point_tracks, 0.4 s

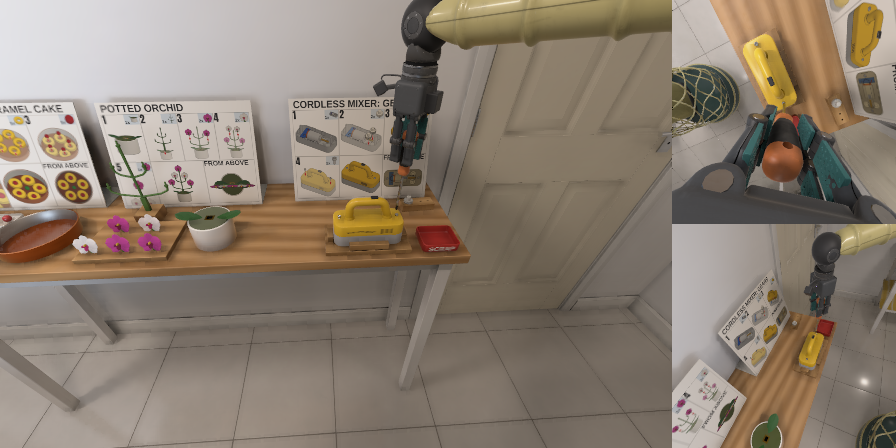R 154 -158 635, -1 79 62, 60 -49 63, 30. Camera 513, 0 -79 -61
0: (414.7, 92.8, 0.561)
1: (399.9, 155.0, 0.619)
2: (410.1, 147.4, 0.650)

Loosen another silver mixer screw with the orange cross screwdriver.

0: (414.6, 92.3, 0.562)
1: (395.7, 150.6, 0.635)
2: (414.4, 150.6, 0.635)
